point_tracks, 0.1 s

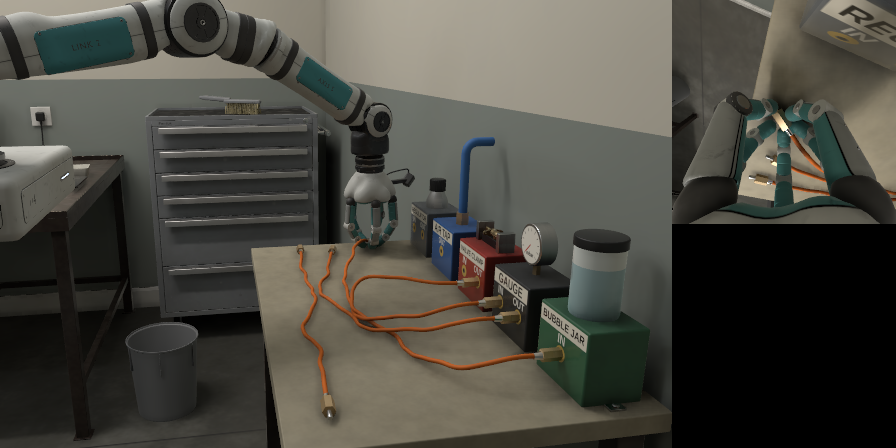R 71 34 1298, 2 96 29, -41 27 -87, 24, tips 0 -26 146, 15 -5 145, 10 14 146, -10 14 146, -17 -6 145. Base. Camera 384, 0 -97 -26
0: (368.9, 183.4, 1.264)
1: (372.7, 236.1, 1.318)
2: (365.1, 242.2, 1.279)
3: (0.000, -0.026, 0.146)
4: (0.015, -0.005, 0.145)
5: (0.010, 0.014, 0.146)
6: (-0.010, 0.014, 0.146)
7: (-0.017, -0.006, 0.145)
base: (0.000, 0.000, 0.000)

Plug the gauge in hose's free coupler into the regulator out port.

0: (367.8, 184.2, 1.256)
1: (371.5, 236.5, 1.311)
2: (366.6, 241.4, 1.286)
3: (0.000, -0.023, 0.146)
4: (0.016, -0.005, 0.145)
5: (0.009, 0.012, 0.145)
6: (-0.008, 0.011, 0.144)
